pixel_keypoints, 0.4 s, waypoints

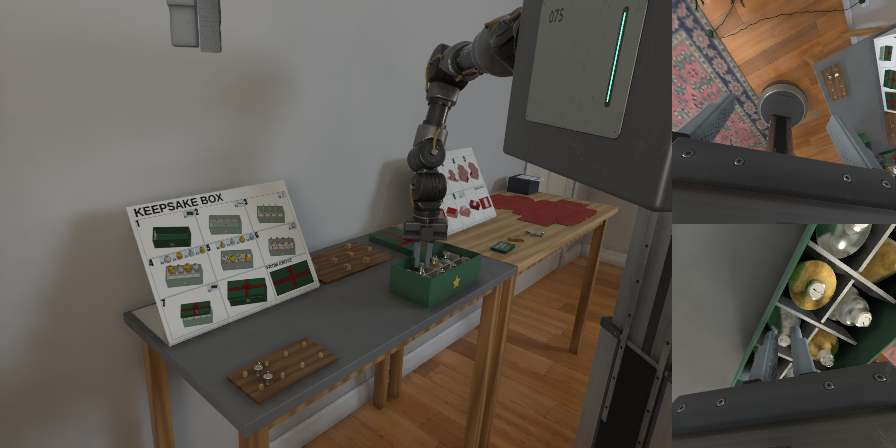R 229 103 1245, -2 95 31, 100 4 -5, 16. L -125 -172 426, -3 95 31, -8 -31 95, 110. Base. Camera 546, 3 -95 -31

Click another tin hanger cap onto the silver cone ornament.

R588490499580553499588553499 L354081501374226501347211501 B500501500
